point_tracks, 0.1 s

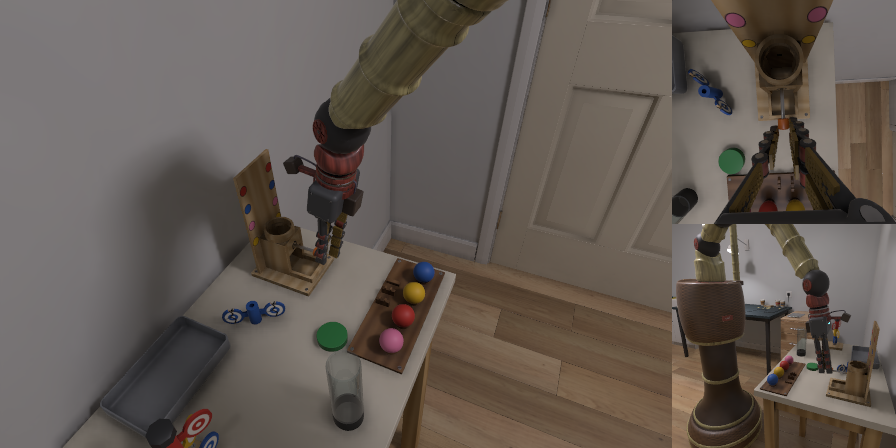R -20 50 836, -11 69 71, 46 -60 65, 16. Camera 667, -7 -75 -66
0: (330.7, 203.2, 0.751)
1: (319.8, 255.7, 0.824)
2: (329.0, 243.4, 0.848)

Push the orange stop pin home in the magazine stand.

0: (323.6, 199.8, 0.754)
1: (314.8, 249.2, 0.834)
2: (320.0, 242.5, 0.847)
